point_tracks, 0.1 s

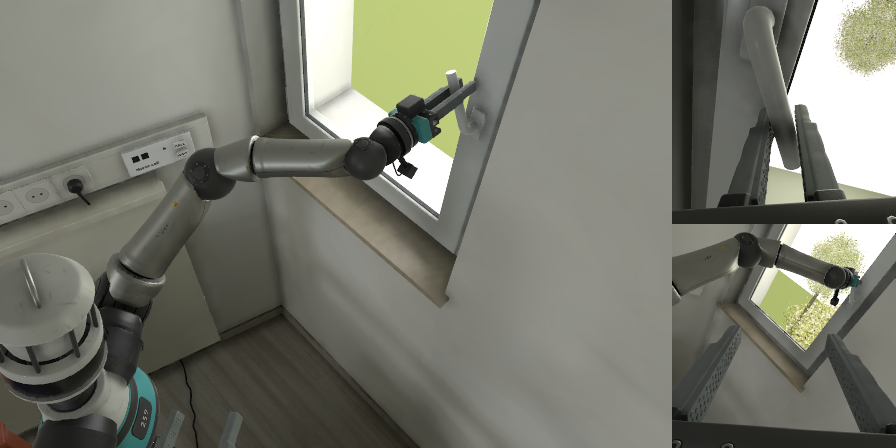R -166 249 694, 20 -74 64, 90 -12 -42, 80. L 219 -237 960, 76 -58 30, -58 -38 72, 20. Camera 2235, 0 -59 -80
0: (164.8, 526.6, 0.618)
1: (171.3, 420.7, 0.715)
2: (235.4, 422.9, 0.673)
10: (412.1, 122.3, 0.923)
11: (453.2, 83.6, 0.974)
12: (470.3, 88.2, 0.945)

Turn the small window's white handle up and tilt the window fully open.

0: (166.8, 528.1, 0.617)
1: (172.9, 421.8, 0.714)
2: (237.2, 424.1, 0.673)
10: (424.8, 126.4, 0.904)
11: (472.6, 87.9, 0.944)
12: (481.4, 93.6, 0.934)
